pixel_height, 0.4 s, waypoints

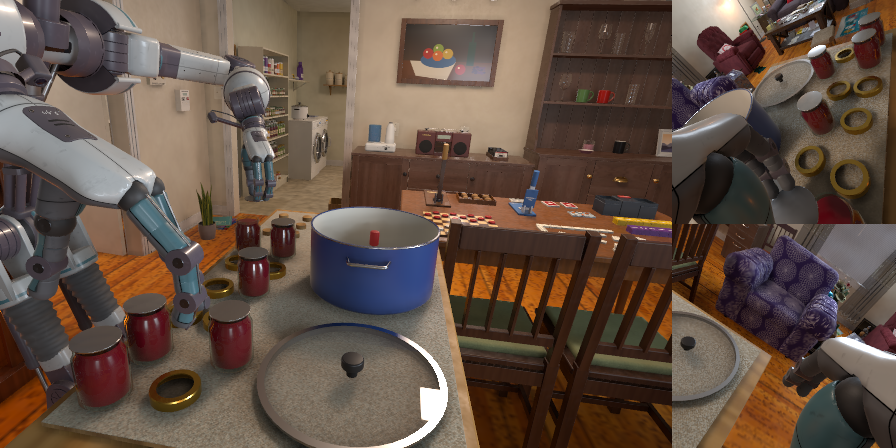R -191 177 318, 0 100 0, 99 0 -15, 119, tips 21 -14 152, 34 130 154, 9 130 155. L -201 265 1042, -1 100 0, -55 -1 84, 39, tips 22 -28 153, 33 -86 154, 9 -89 155. Base. Camera 442, 1 32 95, 100 -4 0

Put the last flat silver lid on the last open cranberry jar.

R114290264t500500500i500500500m499500500 L247208132499501501485t501488498i499503499m500508497 B500500500
